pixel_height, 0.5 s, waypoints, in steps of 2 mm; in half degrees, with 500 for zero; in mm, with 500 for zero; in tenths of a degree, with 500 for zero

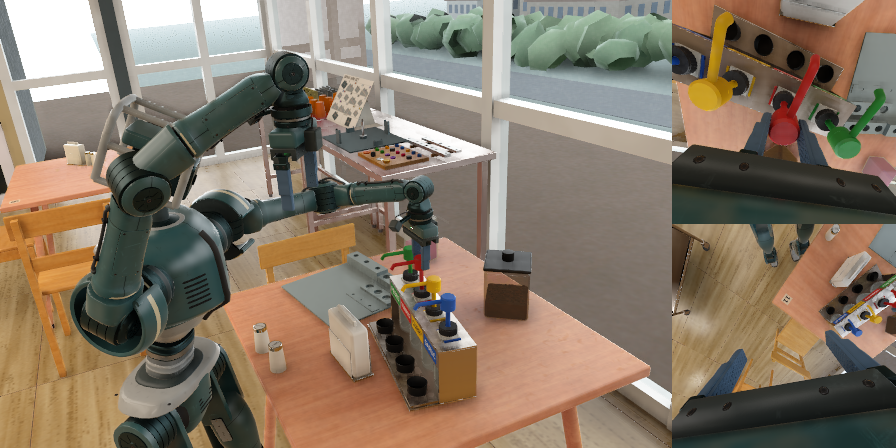R -91 337 976, 0 100 0, 30 0 95, 110. L 171 717 1411, 0 100 0, -36 0 93, 35. Base. Camera 1804, -3 38 92, 100 8 0

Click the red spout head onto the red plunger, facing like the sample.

R300190733 L420267535500500500492 B500500500
